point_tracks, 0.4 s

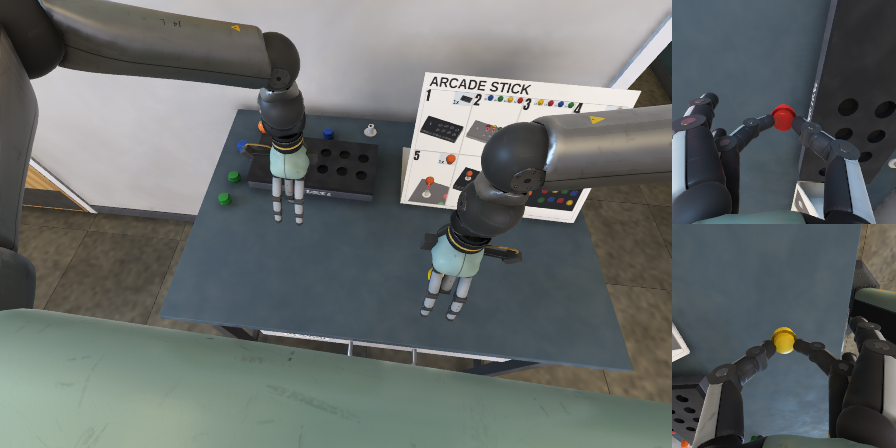R 194 92 610, -1 49 87, -14 86 -49, 18, tips 0 -18 144, 23 79 144, 0 18 146, -23 79 144. L -90 -79 727, 0 50 86, 15 -86 50, 18, tips 0 18 145, 23 -79 144, 0 -18 146, -23 -78 145. Base. Head 8 60. Camera 1478, 0 -50 -87
0: (458.3, 243.7, 0.505)
1: (436.6, 261.8, 0.619)
2: (436.8, 280.6, 0.600)
3: (0.000, -0.018, 0.144)
4: (0.023, 0.079, 0.144)
5: (0.000, 0.018, 0.146)
6: (-0.023, 0.079, 0.144)
10: (288.9, 151.8, 0.623)
11: (297.2, 181.7, 0.736)
12: (293.6, 195.2, 0.717)
13: (0.000, 0.018, 0.145)
14: (0.023, -0.079, 0.144)
15: (0.000, -0.018, 0.146)
16: (-0.023, -0.078, 0.145)
base: (0.000, 0.000, 0.000)
head: (0.139, 1.045)

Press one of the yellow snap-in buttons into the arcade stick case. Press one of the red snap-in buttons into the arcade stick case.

0: (458.0, 243.8, 0.504)
1: (436.1, 265.6, 0.614)
2: (436.3, 277.1, 0.602)
3: (0.000, -0.007, 0.140)
5: (0.000, 0.000, 0.139)
6: (-0.023, 0.077, 0.146)
10: (288.3, 151.0, 0.622)
11: (295.9, 183.6, 0.732)
12: (293.8, 191.8, 0.721)
13: (0.000, 0.005, 0.140)
14: (0.023, -0.078, 0.146)
15: (0.000, 0.001, 0.138)
head: (0.137, 1.042)
